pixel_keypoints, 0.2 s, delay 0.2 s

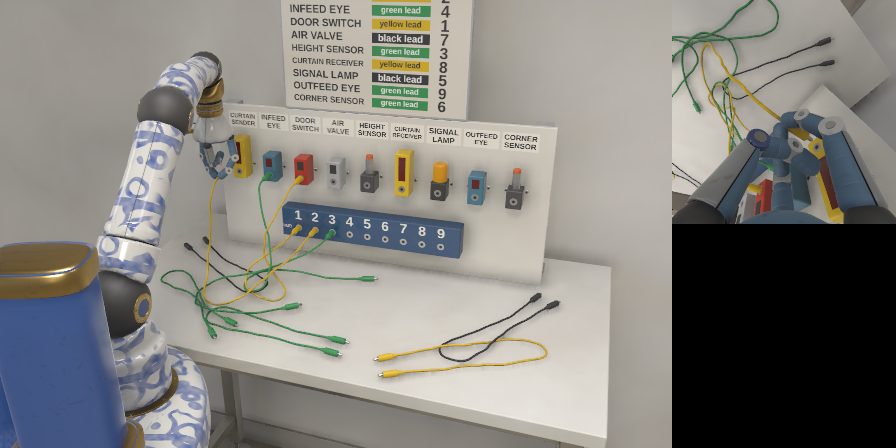R -276 -115 1606, 4 89 46, 21 -46 86, 12, tips 0 27 100, 7 0 142, -7 -1 142. Base. Camera 781, -2 -91 -41

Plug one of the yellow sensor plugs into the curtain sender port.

R378355511383429513387423509t500501499i486498492m514499492
